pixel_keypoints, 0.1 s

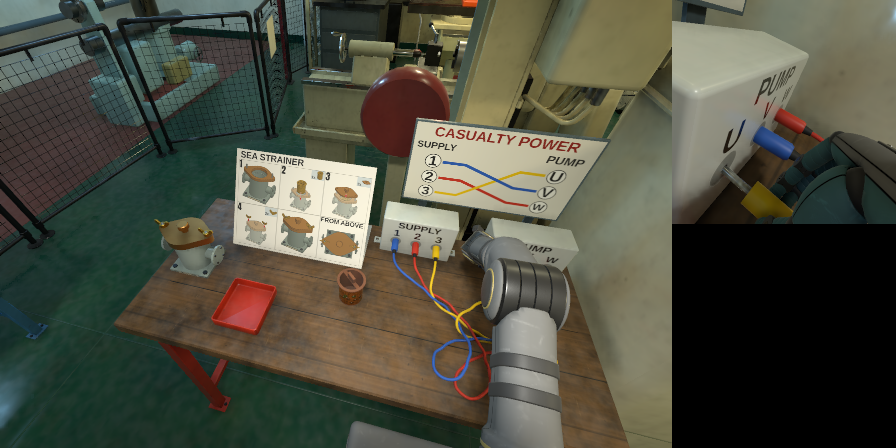R 459 138 864, 14 42 90, 97 14 -21, 14, tips 12 22 104, 16 49 105, 3 49 104. Base. Camera 753, 0 -72 -70

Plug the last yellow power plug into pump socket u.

R682549501661569500669571503t499520494i501486494m501495498 B500500500
